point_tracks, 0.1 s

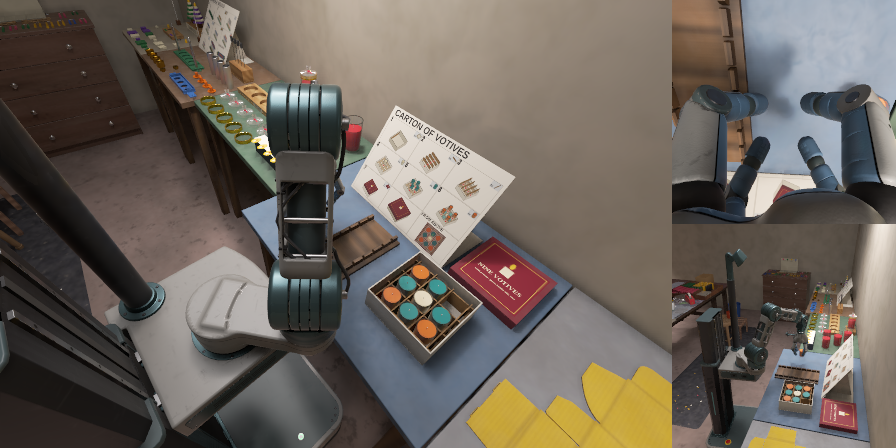R -54 -68 855, -4 68 73, 11 -72 68, 53, tips 0 -35 158, 36 0 158, 0 36 158, -36 0 157. Base. Camera 694, 4 -68 -73
0: (315.4, 164.1, 0.767)
1: (313.8, 207.8, 0.830)
2: (317.8, 190.7, 0.880)
3: (0.000, -0.035, 0.158)
4: (0.036, 0.000, 0.158)
5: (0.000, 0.036, 0.158)
6: (-0.036, 0.000, 0.157)
base: (0.000, 0.000, 0.000)

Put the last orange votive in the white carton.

0: (304.4, 154.7, 0.794)
1: (303.6, 197.5, 0.857)
2: (308.0, 181.5, 0.906)
6: (-0.036, 0.000, 0.158)
